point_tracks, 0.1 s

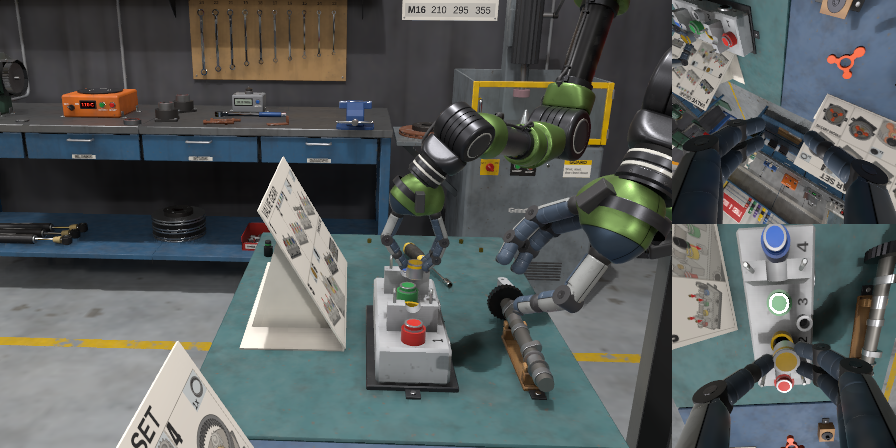R 134 63 1102, 0 95 33, 100 0 0, 21, tips 0 -19 145, 12 19 147, -12 19 146. L 190 56 656, -60 56 56, -4 69 -72, 42, tips 0 30 145, 12 -29 147, -12 -29 147. Base. Camera 585, 1 -95 -32
0: (416.2, 192.6, 1.063)
1: (401.3, 259.7, 1.102)
2: (425.0, 259.8, 1.102)
3: (0.000, -0.019, 0.145)
4: (0.012, 0.019, 0.147)
5: (-0.012, 0.019, 0.146)
10: (621.6, 211.0, 0.588)
11: (526.6, 301.8, 0.634)
12: (516.0, 256.2, 0.679)
13: (0.000, 0.030, 0.145)
14: (0.012, -0.029, 0.147)
15: (-0.012, -0.029, 0.147)
base: (0.000, 0.000, 0.000)

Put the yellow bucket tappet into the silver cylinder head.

0: (411.8, 214.0, 1.063)
1: (401.5, 280.8, 1.101)
2: (416.4, 280.5, 1.102)
3: (0.000, -0.004, 0.140)
4: (0.012, 0.007, 0.143)
5: (-0.012, 0.007, 0.142)
10: (621.8, 210.5, 0.589)
11: (526.7, 301.2, 0.634)
12: (516.2, 255.8, 0.679)
13: (0.000, 0.031, 0.145)
